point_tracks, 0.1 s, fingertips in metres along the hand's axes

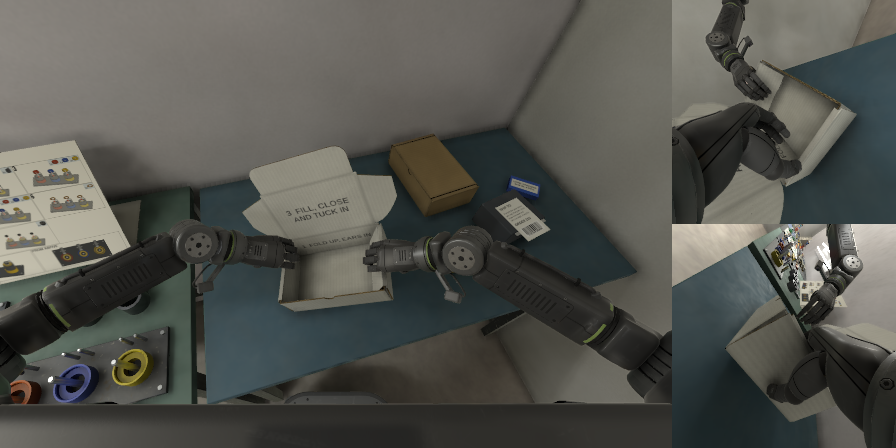R 102 94 654, -14 24 96, -99 -4 -13, 34, tips 12 16 104, 18 62 105, 3 63 105, -10 63 103, -23 64 92. L -123 87 660, 17 25 96, -98 -3 18, 33, tips 13 -16 104, 18 -62 105, 3 -62 105, -10 -63 103, -23 -64 92. Base. Head 0 56. Camera 704, 0 -56 -83
0: (400.3, 259.2, 0.539)
1: (393.1, 266.2, 0.658)
2: (369.5, 265.7, 0.651)
3 thumb: (0.012, 0.016, 0.104)
4 index: (0.018, 0.062, 0.105)
5 middle: (0.003, 0.063, 0.105)
6 ring: (-0.010, 0.063, 0.103)
7 little: (-0.023, 0.064, 0.092)
10: (257.2, 254.2, 0.546)
11: (268.3, 261.5, 0.665)
12: (291.1, 262.6, 0.655)
13 thumb: (0.013, -0.016, 0.104)
14 index: (0.018, -0.062, 0.105)
15 middle: (0.003, -0.062, 0.105)
16 ring: (-0.010, -0.063, 0.103)
17 little: (-0.023, -0.064, 0.092)
base: (0.000, 0.000, 0.000)
head: (-0.002, 0.978)

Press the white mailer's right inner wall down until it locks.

0: (401.7, 262.1, 0.547)
1: (393.4, 268.5, 0.666)
2: (371.4, 268.4, 0.659)
3 thumb: (0.012, 0.018, 0.104)
4 index: (0.018, 0.061, 0.105)
5 middle: (0.003, 0.062, 0.105)
7 little: (-0.023, 0.063, 0.092)
10: (270.7, 253.0, 0.542)
11: (277.8, 262.1, 0.660)
12: (301.1, 262.6, 0.652)
13 thumb: (0.012, -0.016, 0.104)
16 ring: (-0.010, -0.063, 0.102)
